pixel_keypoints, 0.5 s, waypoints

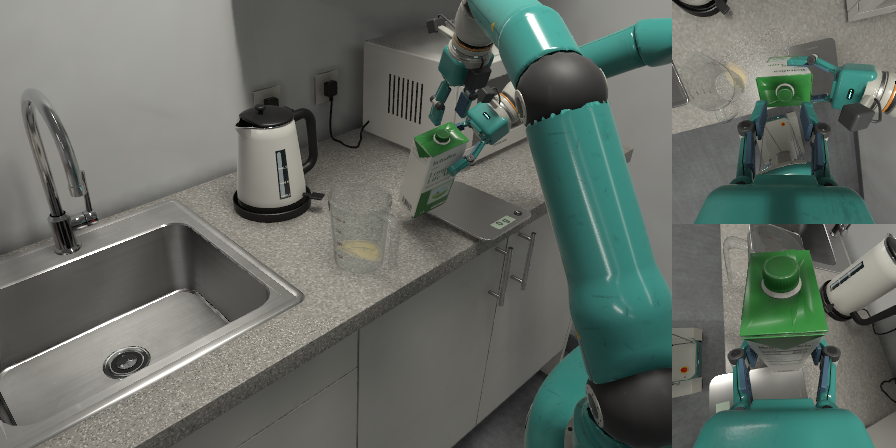R 212 -132 1149, -78 61 11, -51 -73 46, 59. L 202 -200 1036, -8 58 81, 90 -31 31, 44. Camera 666, -1 -85 -52

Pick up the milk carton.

R656341500616416502596380498 L624276528622346526593359526
